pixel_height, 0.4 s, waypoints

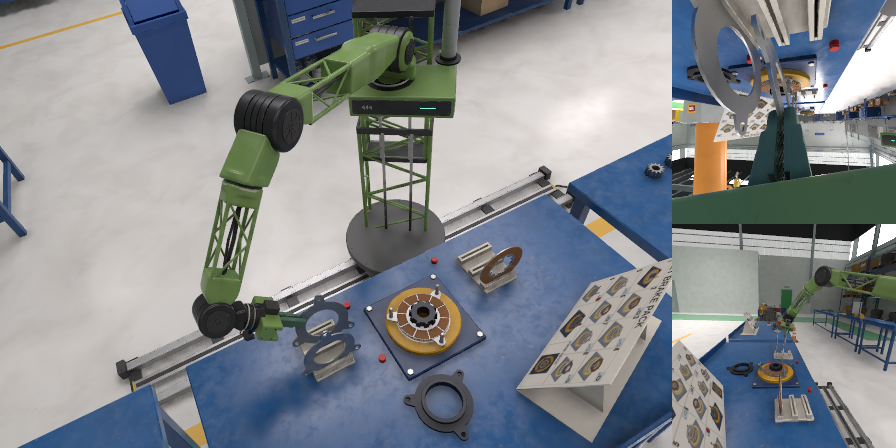R -187 1053 627, 80 56 20, -36 19 91, 4. Base. Camera 1212, -8 74 67, 99 10 0

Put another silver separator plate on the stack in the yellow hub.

R328288203454523504496 B500500500
